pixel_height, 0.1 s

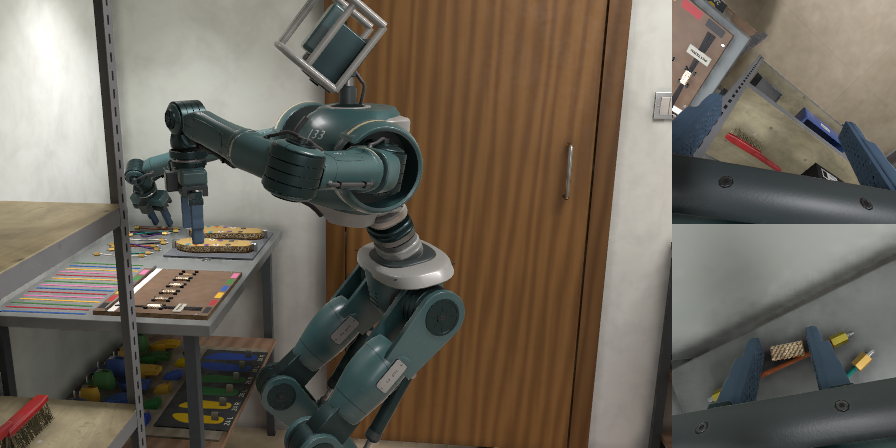R -541 558 2136, 19 85 50, 93 0 -36, 41. L -270 351 1288, 0 100 0, 34 0 -94, 110. Base. Camera 582, 0 26 97, 100 0 0

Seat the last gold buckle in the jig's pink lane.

R162222018500500500500 B500500500
